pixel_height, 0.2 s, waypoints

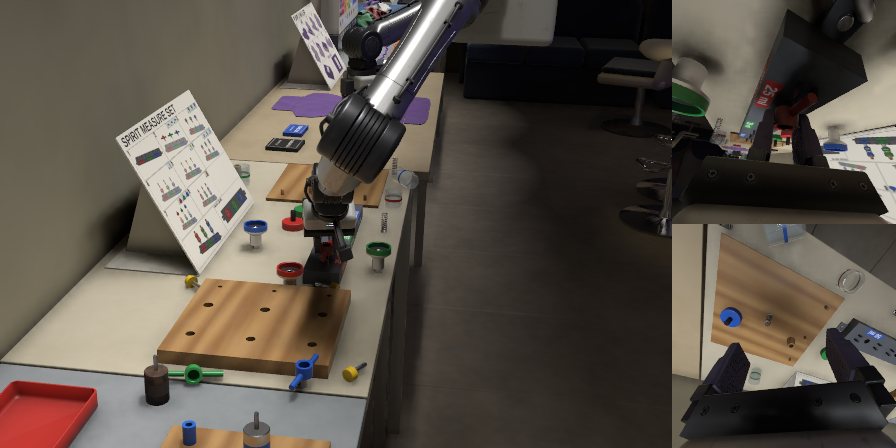R 69 514 2051, 0 100 0, 45 0 -89, 94. L -6 642 1560, -6 86 50, -99 0 -12, 25. Base. Camera 701, 1 36 93, 100 -2 0

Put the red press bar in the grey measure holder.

R359115188 L326245051499501501516 B500500500
